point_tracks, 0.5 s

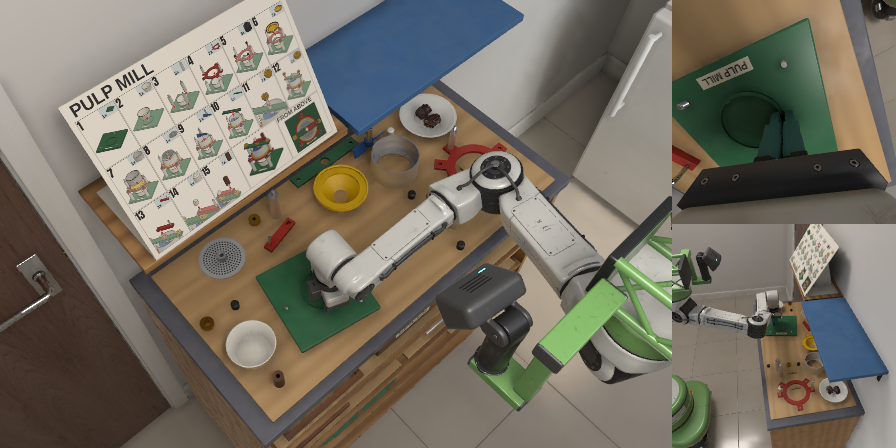R -15 171 1451, -2 51 86, 36 81 -47, 7. Base. Camera 1359, 0 -53 -85
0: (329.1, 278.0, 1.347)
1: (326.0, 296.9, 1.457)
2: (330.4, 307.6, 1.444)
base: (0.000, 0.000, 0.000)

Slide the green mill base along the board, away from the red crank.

0: (332.8, 284.3, 1.341)
1: (331.1, 305.6, 1.448)
2: (334.4, 313.5, 1.438)
